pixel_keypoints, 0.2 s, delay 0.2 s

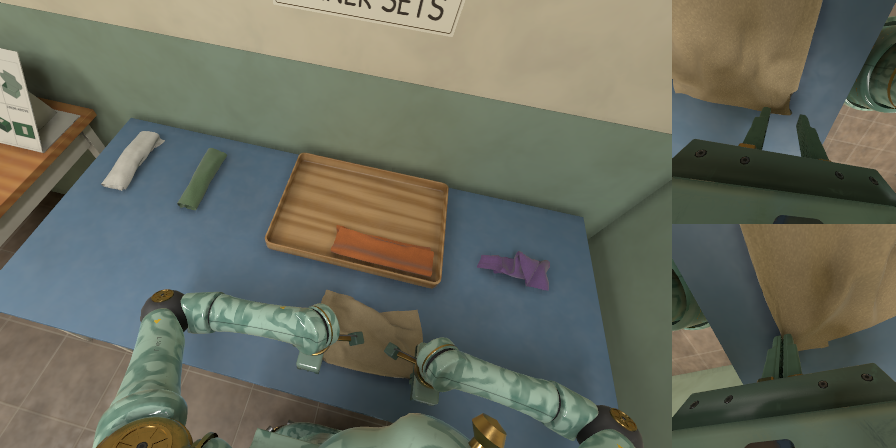R 184 364 789, -5 53 85, 23 -82 52, 2. L -48 296 785, -4 52 85, -23 83 -51, 38. Base. Camera 874, 5 -53 -85

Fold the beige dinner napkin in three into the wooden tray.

R592718500577739498578721502 L479686524476721521482683520 B500500500
